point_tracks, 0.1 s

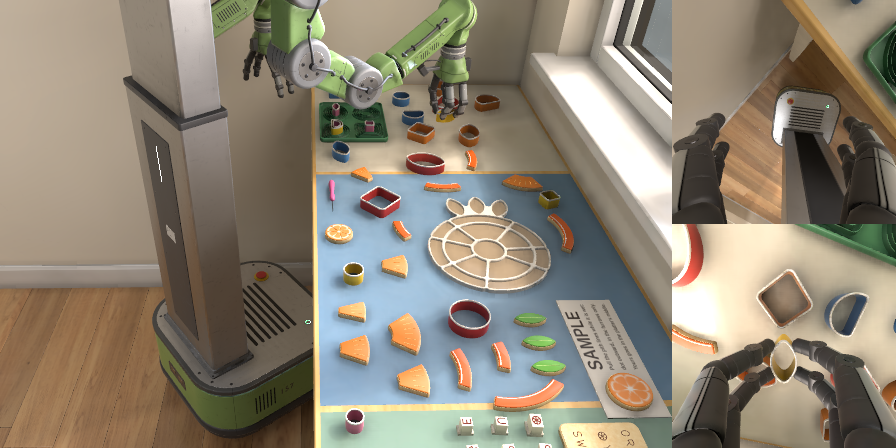R 282 -291 1672, -1 80 60, -36 -56 74, 18, tips 19 -17 146, 18 17 146, -18 18 146, -18 -19 146. L -187 -390 1791, -2 80 59, 70 43 -57, 126, tips 18 74 147, 18 -74 147, -18 -74 147, -18 74 147. Base. Camera 825, 2 -80 -60
0: (450.2, 65.5, 1.600)
1: (448.6, 112.8, 1.658)
2: (441.3, 106.5, 1.686)
3: (0.019, -0.017, 0.146)
4: (0.018, 0.017, 0.146)
5: (-0.018, 0.018, 0.146)
6: (-0.018, -0.019, 0.146)
10: (265.1, 39.1, 1.720)
11: (284.5, 89.9, 1.750)
12: (250.5, 73.5, 1.833)
13: (0.018, 0.074, 0.147)
14: (0.018, -0.074, 0.147)
15: (-0.018, -0.074, 0.147)
16: (-0.018, 0.074, 0.147)
base: (0.000, 0.000, 0.000)

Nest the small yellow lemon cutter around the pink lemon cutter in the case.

0: (423.6, 61.6, 1.617)
1: (423.5, 108.2, 1.677)
2: (414.8, 102.9, 1.701)
3: (0.019, -0.016, 0.145)
4: (0.018, 0.016, 0.145)
5: (-0.018, 0.015, 0.145)
6: (-0.018, -0.016, 0.146)
10: (265.1, 39.1, 1.720)
11: (284.5, 89.9, 1.749)
12: (250.6, 73.5, 1.833)
